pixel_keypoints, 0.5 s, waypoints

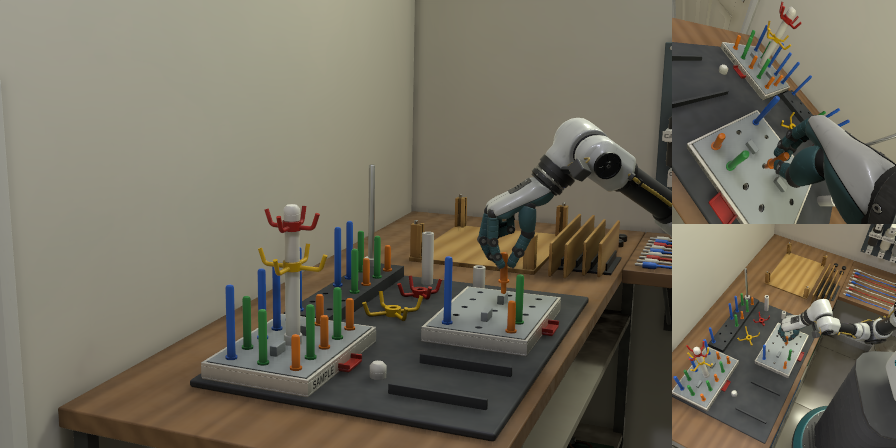R 277 58 1617, -6 97 22, -100 -7 3, 3, tips 15 38 124, 23 55 125, 6 57 125, -10 42 56, -22 42 51. Base. Camera 541, 0 -98 -22

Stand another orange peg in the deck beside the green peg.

R699464495697572496686571496t501514494i498493497m499494497r500500500l500500500 B500500500
